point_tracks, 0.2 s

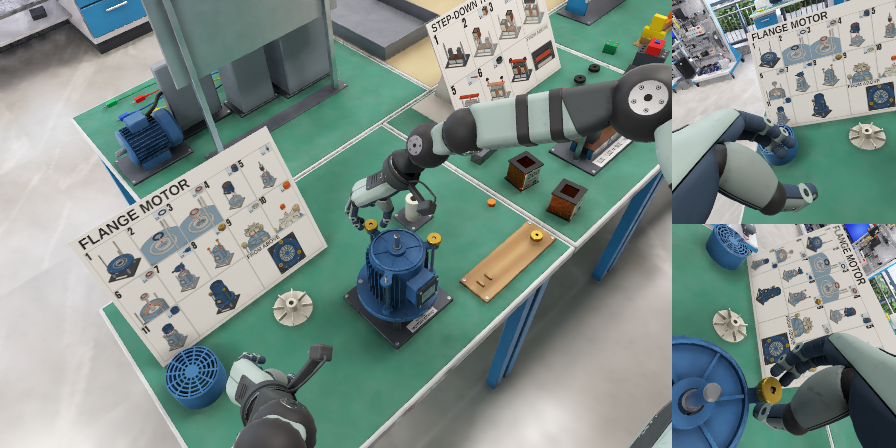R 65 -3 921, 10 63 77, -99 -1 14, 28, tips 13 18 105, 20 59 105, 5 59 105, -9 33 55. L -88 210 714, 29 17 94, 91 26 -33, 38, tips 13 -14 104, 20 -65 106, 5 -65 106, -8 -34 56. Base. Camera 902, -10 -63 -77
0: (367.0, 175.6, 0.828)
1: (383.5, 221.6, 0.918)
2: (357.4, 221.3, 0.924)
3: (0.013, 0.018, 0.105)
4: (0.020, 0.059, 0.105)
5: (0.005, 0.059, 0.105)
6: (-0.009, 0.033, 0.055)
10: (232.2, 381.2, 0.601)
11: (290.9, 378.2, 0.705)
12: (255.3, 363.6, 0.724)
13: (0.013, -0.014, 0.104)
14: (0.020, -0.065, 0.106)
15: (0.005, -0.065, 0.106)
16: (-0.008, -0.034, 0.056)
base: (0.000, 0.000, 0.000)

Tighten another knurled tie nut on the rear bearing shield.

0: (367.5, 175.6, 0.829)
1: (381.6, 216.8, 0.927)
2: (358.6, 226.2, 0.918)
3: (0.012, 0.020, 0.105)
4: (0.020, 0.060, 0.105)
10: (232.1, 381.1, 0.601)
11: (290.8, 378.1, 0.705)
12: (255.2, 363.6, 0.724)
